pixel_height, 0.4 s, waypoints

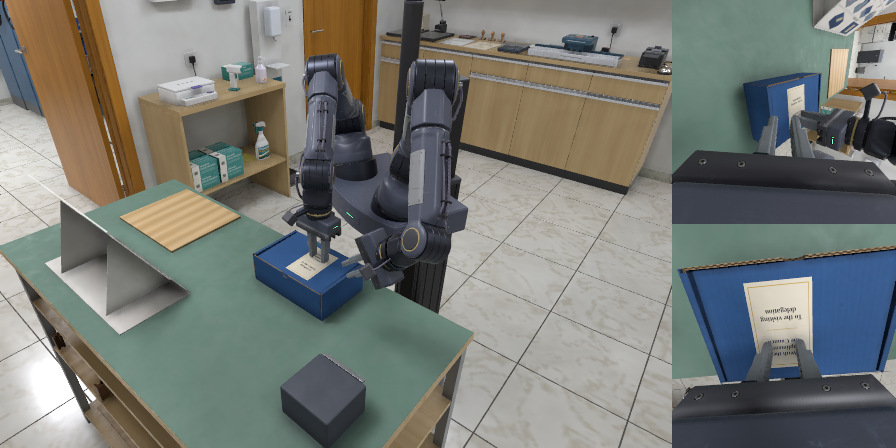R -41 675 935, 0 100 0, -75 0 66, 30. L 35 598 778, -58 64 51, -39 -76 52, 16. Base. Camera 770, 0 53 85, 100 0 0

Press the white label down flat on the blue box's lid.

R312255101500500500500 L350268172 B500500500
